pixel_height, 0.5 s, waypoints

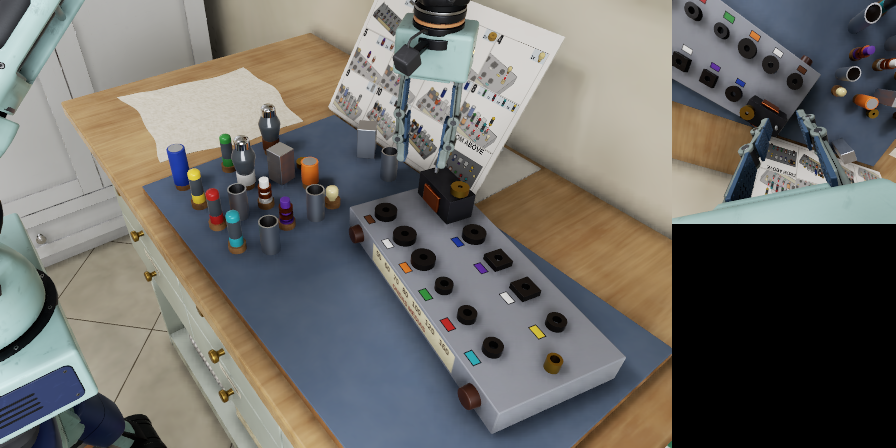R 126 440 671, 0 100 0, -95 0 31, 45. Base. Camera 600, 0 66 75, 100 0 0

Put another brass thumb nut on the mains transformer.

R393140153500431500500
